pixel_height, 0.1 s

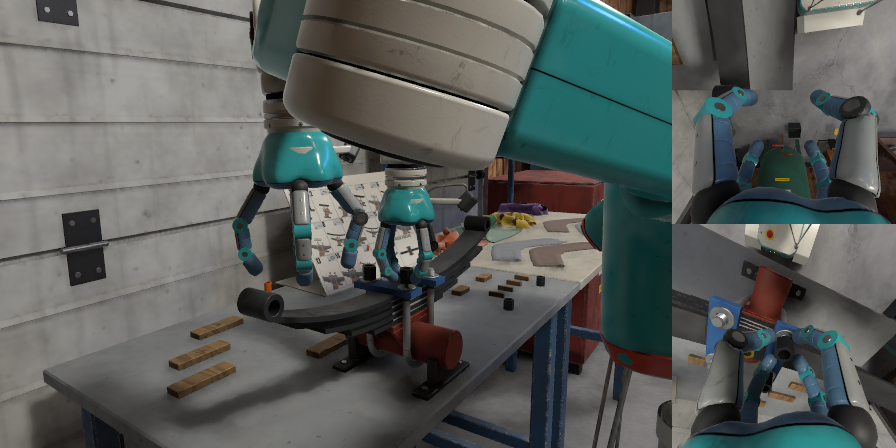R 99 205 739, 0 100 -1, -88 0 -48, 31, tips 0 -22 123, 21 0 123, 0 22 123, -21 0 123. L -37 123 496, 1 100 0, 99 -1 11, 77, tips 0 45 123, 45 0 123, 0 -45 123, -45 0 123. Base. Camera 381, 0 17 98, 100 3 0

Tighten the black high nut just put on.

R405271176500469500499t500500500i500500500m500501500r500500500 L301259258500500500499t500500500i500500500m500500500r500500500 B500500500
